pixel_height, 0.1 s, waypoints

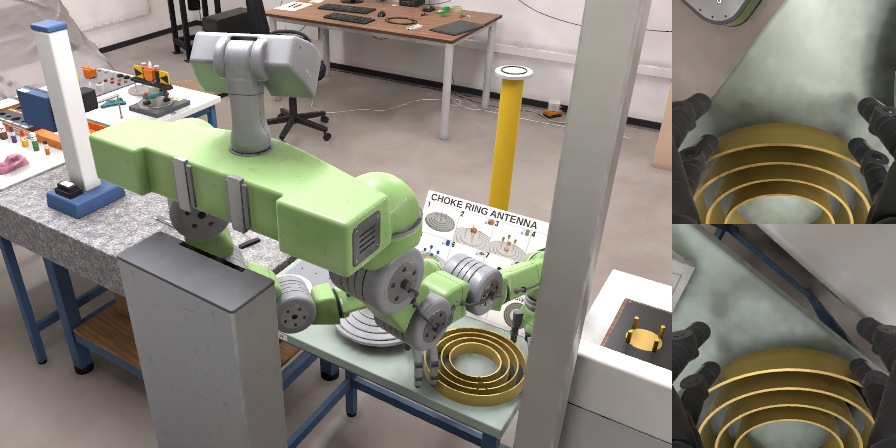R 448 1105 1245, 0 100 0, 9 0 -100, 111, tips 18 -64 146, 18 63 147, -18 63 147, -18 -63 147. L 179 1104 1220, 0 100 0, -9 0 100, 112, tips 19 64 147, 18 -64 147, -18 -64 147, -18 64 147. Base. Camera 1139, -1 50 86, 100 2 0

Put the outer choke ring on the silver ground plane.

R528354034500501500499t500501500i500499500m500499500r500501500 L419362035500499499501t500500500i500500500m500500500r500500500 B500500500
